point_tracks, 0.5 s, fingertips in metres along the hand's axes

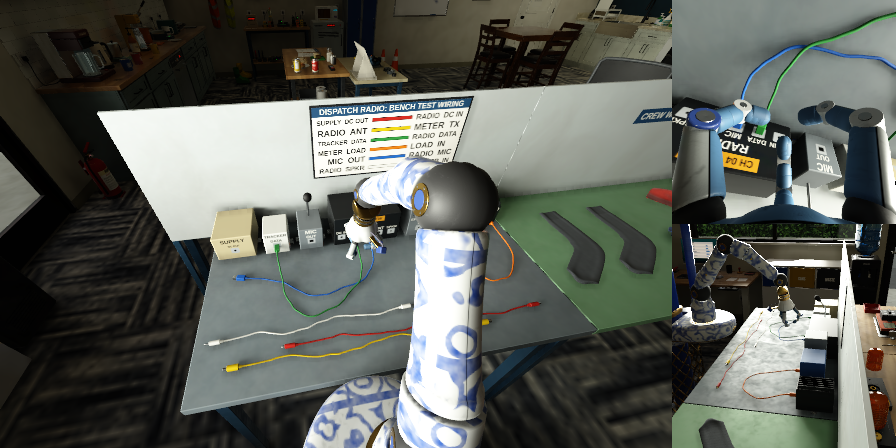R 69 76 848, -5 60 80, -100 -1 -5, 35, tips 0 -25 132, 22 13 132, -22 13 132. Base. Head -10 42. Camera 721, 0 -74 -67
0: (361.6, 224.4, 0.752)
1: (365.4, 247.1, 0.850)
2: (348.1, 247.1, 0.847)
3 thumb: (0.000, -0.025, 0.132)
4 index: (0.022, 0.013, 0.132)
5 middle: (-0.022, 0.013, 0.132)
base: (0.000, 0.000, 0.000)
head: (-0.173, 0.734)

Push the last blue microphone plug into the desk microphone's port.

0: (361.5, 224.1, 0.752)
1: (365.4, 246.9, 0.850)
2: (347.9, 246.8, 0.847)
5 middle: (-0.022, 0.013, 0.133)
base: (0.001, 0.086, -0.006)
